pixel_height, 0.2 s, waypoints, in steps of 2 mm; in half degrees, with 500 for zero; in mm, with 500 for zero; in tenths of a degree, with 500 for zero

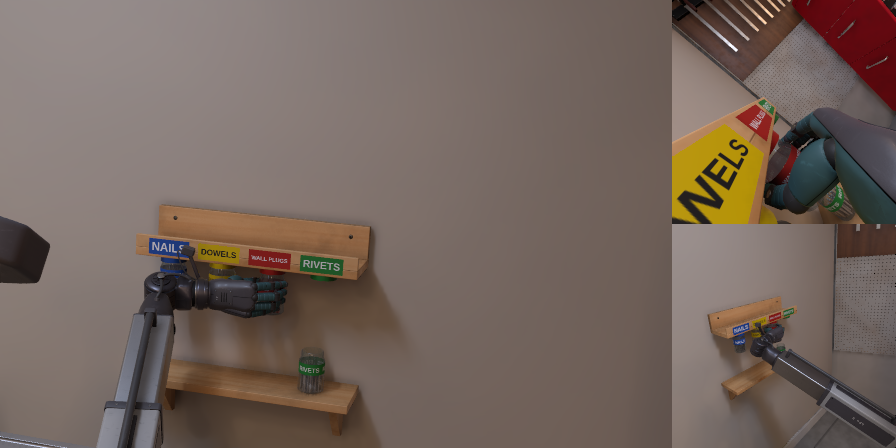R -103 455 1795, 70 0 71, 71 -1 -70, 49, tips 15 13 122, 21 78 123, 4 78 123, -12 78 120, -28 76 108. Base. Camera 1588, 1 17 98, 100 -7 0

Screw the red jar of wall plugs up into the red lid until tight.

R271283567500480499485t501520496i500489499m500491498r500496499l500498500 B500501500
